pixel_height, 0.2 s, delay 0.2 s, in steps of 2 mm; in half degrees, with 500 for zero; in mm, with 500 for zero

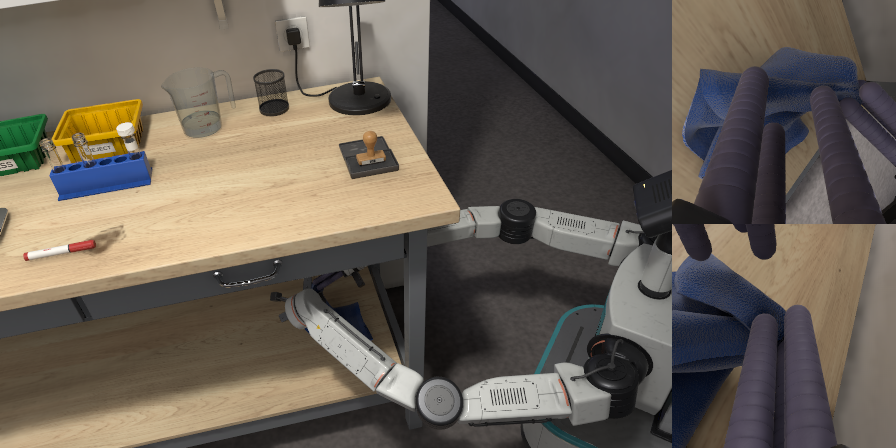R -156 1201 1176, -86 47 -20, -46 -88 -11, 8. L -191 1212 1107, -10 70 71, 12 -70 70, 34. Camera 1605, -5 64 77, 100 9 0

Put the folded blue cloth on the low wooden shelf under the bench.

R318282202500500500496 L305302207500500500500
